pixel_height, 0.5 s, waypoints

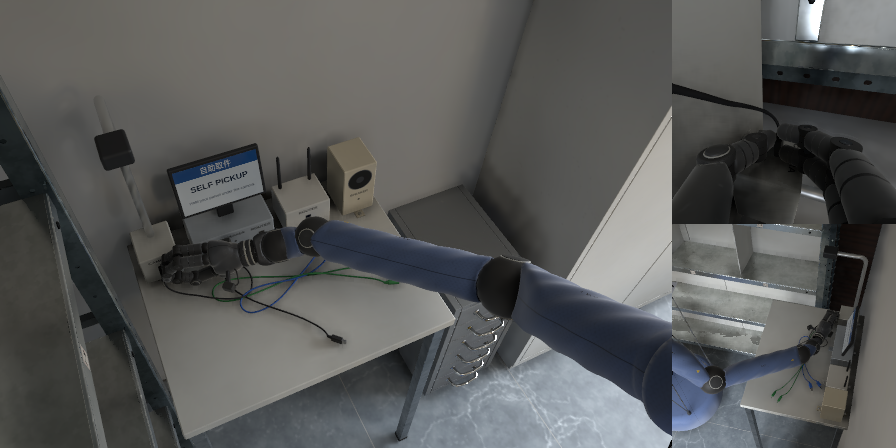R -364 1108 732, -97 20 -15, -19 -98 -10, 1, tips 0 -21 179, 15 1 169, -15 5 172. Base. Camera 1166, 2 78 62, 100 -2 0

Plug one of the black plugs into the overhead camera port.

R166270057501501501499t500532484i500484491m500483492 B500500500
